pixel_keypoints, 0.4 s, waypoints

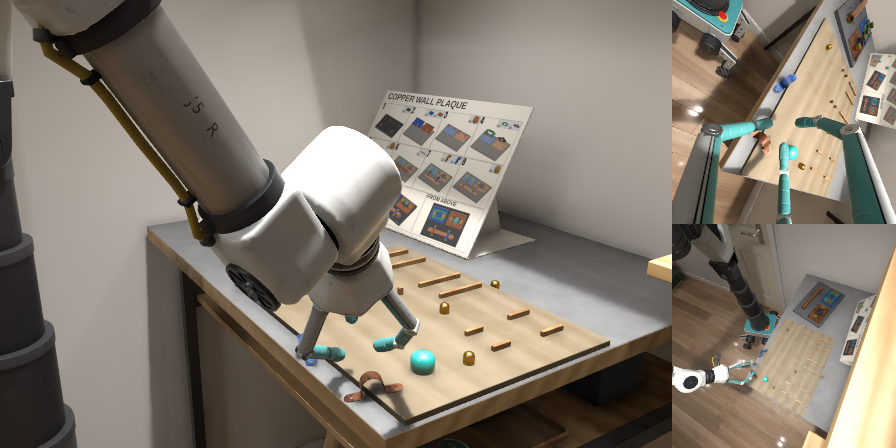R 24 130 730, 8 53 84, 75 -59 31, 39, tips 0 -26 199, 23 13 200, -22 13 199. Base. Camera 406, -1 -96 -29

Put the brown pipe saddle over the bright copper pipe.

R521621479507714482545662482t500500500i500500500m501500500 B500500500
